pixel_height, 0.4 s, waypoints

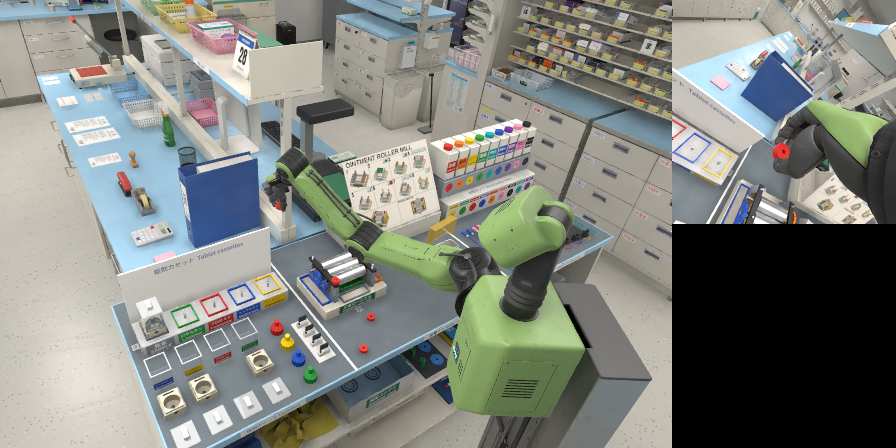R -125 813 1214, 12 99 9, -53 -1 85, 20, tips 14 29 124, 25 62 126, 6 65 125, -11 43 55. Base. Camera 1209, 3 58 81, 100 -5 0

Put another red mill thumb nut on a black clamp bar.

R278204395500500500485t502512497i499493498m501495498r500500500 B473502418
